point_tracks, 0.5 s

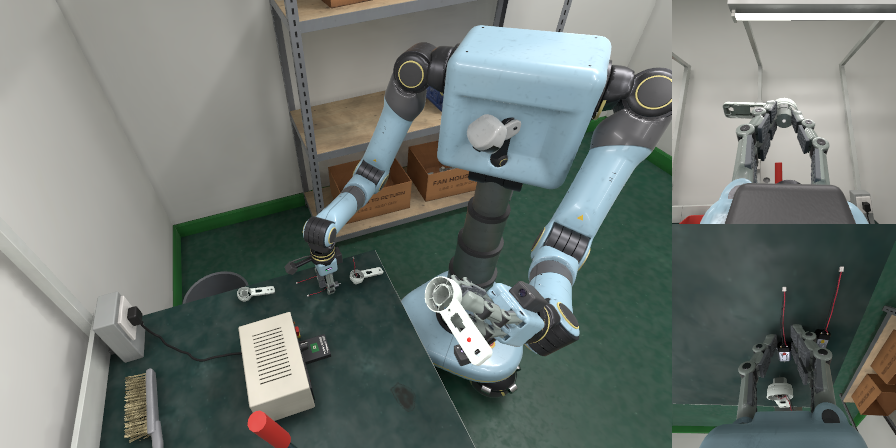R -21 182 1144, 8 71 70, -37 -63 68, 19. L 137 86 461, -77 -30 -56, -29 -62 73, 19. Camera 942, -8 -71 -70
0: (323.3, 259.3, 1.060)
1: (330.0, 291.0, 1.131)
2: (325.2, 280.9, 1.158)
10: (506.7, 313.6, 0.528)
11: (443.9, 284.1, 0.475)
12: (461.1, 309.4, 0.446)

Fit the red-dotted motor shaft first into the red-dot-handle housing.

0: (322.1, 247.7, 1.017)
1: (328.9, 282.1, 1.085)
2: (324.9, 274.7, 1.107)
10: (506.6, 313.6, 0.528)
11: (445.7, 286.7, 0.472)
12: (459.0, 306.3, 0.450)
